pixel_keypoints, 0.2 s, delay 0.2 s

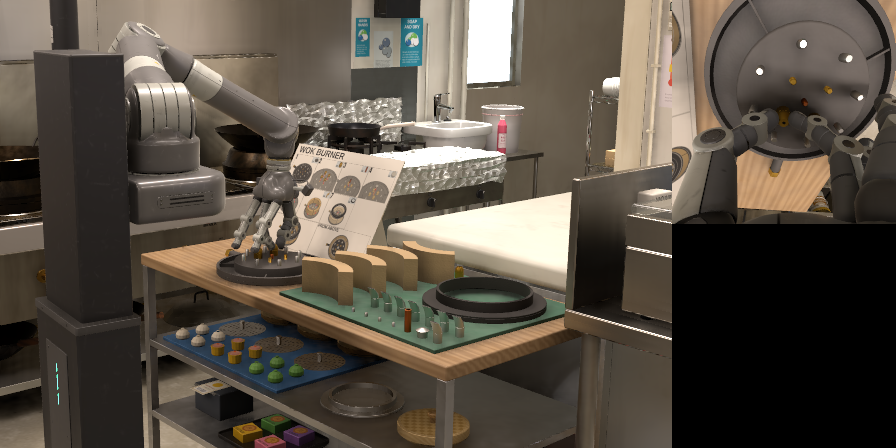R -149 42 2460, -5 99 16, -60 10 -79, 11, tips 0 -19 175, 30 109 169, 0 15 177, -30 109 169. Camera 632, 1 -98 -21

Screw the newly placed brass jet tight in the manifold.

R441453500445524501433526500t500494500i500499501m500504500r500500500
